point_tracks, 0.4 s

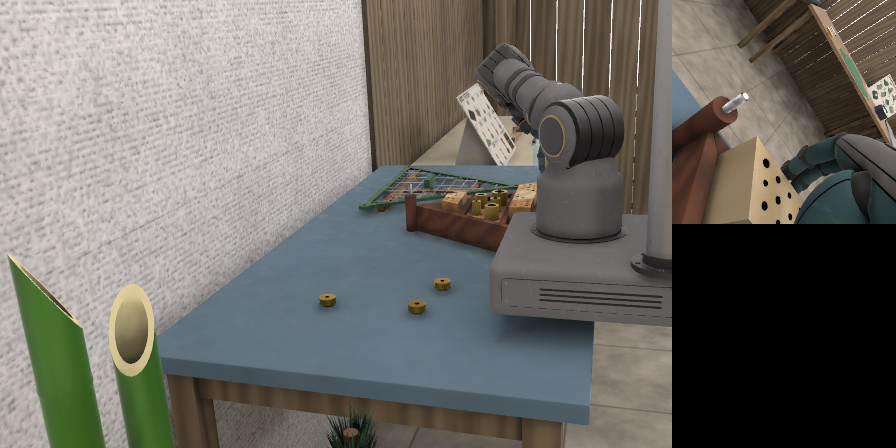R 503 -115 1614, 2 99 12, 93 2 -37, 41, tips 12 12 104, 19 66 105, 5 67 106. Base. Camera 491, -8 -96 -28
0: (556.9, 119.5, 1.600)
1: (542.0, 172.8, 1.626)
2: (570.2, 172.7, 1.603)
3: (0.012, 0.012, 0.104)
4: (0.019, 0.066, 0.105)
5: (0.005, 0.067, 0.106)
base: (0.000, 0.000, 0.000)

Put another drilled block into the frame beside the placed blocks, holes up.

0: (556.9, 124.9, 1.604)
1: (545.4, 177.9, 1.627)
2: (566.7, 177.9, 1.610)
3: (0.013, 0.035, 0.100)
4: (0.019, 0.055, 0.104)
5: (0.005, 0.055, 0.103)
